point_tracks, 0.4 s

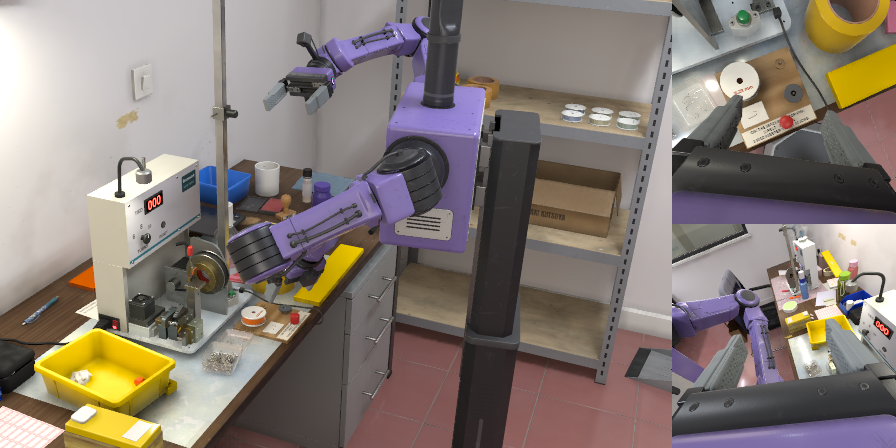R -98 -252 1705, -45 60 -66, -87 -14 47, 94. L -108 151 1861, -32 61 72, 81 -22 55, 94. Base. Camera 1007, 4 -91 -41
0: (315.1, 76.1, 1.783)
1: (311.5, 105.6, 1.678)
2: (266.0, 101.8, 1.732)
10: (303.8, 258.3, 1.774)
11: (308.8, 282.0, 1.892)
12: (267.2, 294.9, 1.830)
base: (0.000, 0.000, 0.000)

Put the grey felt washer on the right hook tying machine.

0: (315.3, 76.1, 1.783)
1: (311.7, 105.6, 1.677)
2: (266.1, 101.7, 1.731)
10: (300.9, 268.2, 1.821)
11: (298.5, 293.3, 1.927)
12: (274.1, 300.7, 1.891)
